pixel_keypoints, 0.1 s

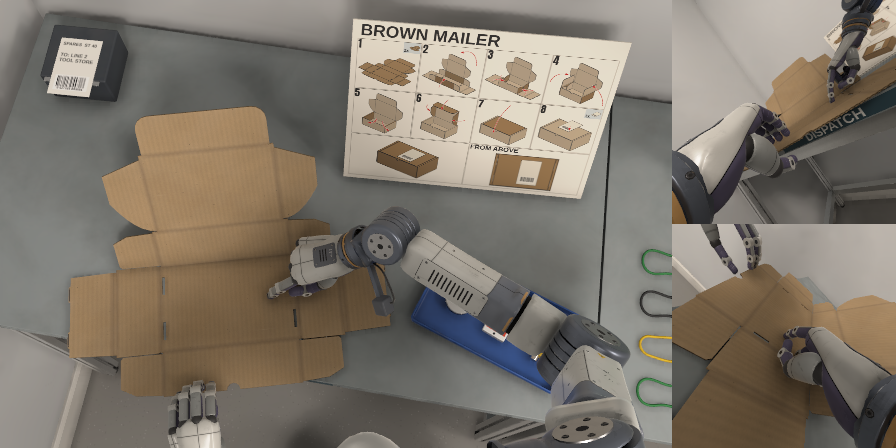R -45 104 1286, -14 35 93, -99 5 -16, 0, tips 32 78 94, 29 113 120, 5 40 64, -10 38 59, -22 37 55. L -202 283 1213, -9 -51 86, 10 85 51, 32, tips 15 -23 125, 21 -70 125, 4 -70 125, -12 -70 122, -28 -73 109. Camera 1245, -1 -33 -94

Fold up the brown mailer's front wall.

R478561508479590507468591508t501500500i497487504m500500500r500500500l500500500 L368836504376770504369732502t500500500i500500500m500500500r500500500l500500500
